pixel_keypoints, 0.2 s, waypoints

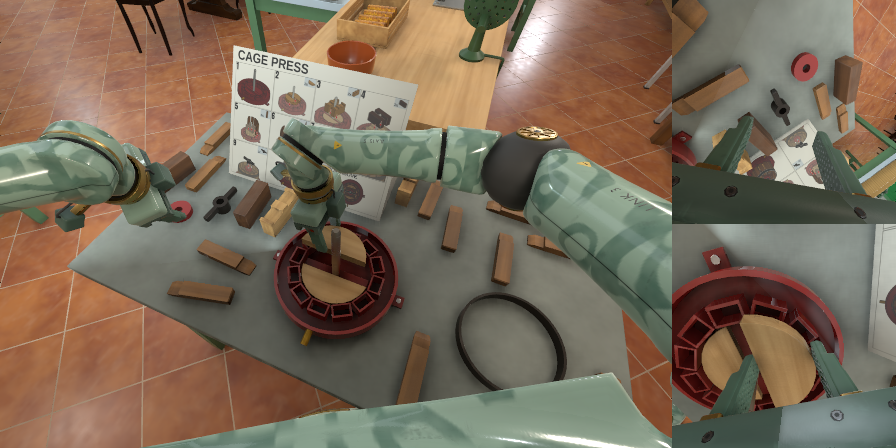R -15 19 613, 16 62 77, 39 -75 53, 57. L -298 -47 545, -6 9 99, -44 -89 5, 65. Base. Camera 592, 0 -58 -82

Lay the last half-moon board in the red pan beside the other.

R482458495487539499501501492 L293437500 B500500500
